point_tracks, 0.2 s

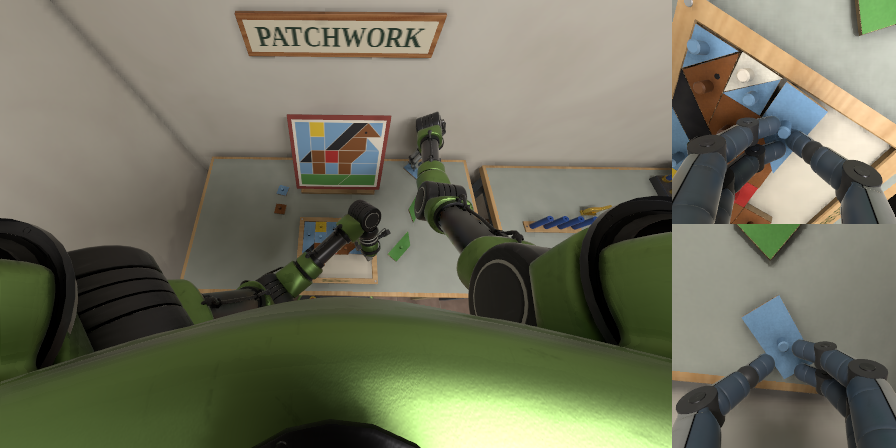R 357 -262 982, -12 39 91, -95 22 -22, 15, tips 0 -17 146, 12 16 147, -12 16 146. L 98 94 849, -5 26 97, 42 88 -21, 1, tips 0 10 145, 12 -12 147, -12 -5 146. Base. Head -2 69. Camera 1674, 0 -36 -93
0: (430.4, 143.7, 0.872)
1: (420.0, 162.5, 0.986)
2: (413.0, 163.9, 0.978)
3: (0.000, -0.017, 0.146)
4: (0.012, 0.016, 0.147)
5: (-0.012, 0.016, 0.146)
10: (366.9, 242.4, 0.733)
11: (362.1, 250.4, 0.847)
12: (359.6, 245.3, 0.851)
13: (0.000, 0.010, 0.145)
14: (0.012, -0.012, 0.147)
15: (-0.012, -0.005, 0.146)
base: (0.000, 0.000, 0.000)
head: (-0.037, 1.199)

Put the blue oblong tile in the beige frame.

0: (429.0, 145.5, 0.882)
1: (419.0, 163.9, 0.996)
2: (412.0, 165.3, 0.988)
4: (0.012, 0.015, 0.147)
5: (-0.012, 0.015, 0.146)
10: (366.7, 242.7, 0.734)
11: (362.0, 250.3, 0.848)
12: (359.5, 245.6, 0.852)
13: (0.000, 0.006, 0.144)
14: (0.012, -0.005, 0.144)
15: (-0.012, -0.005, 0.145)
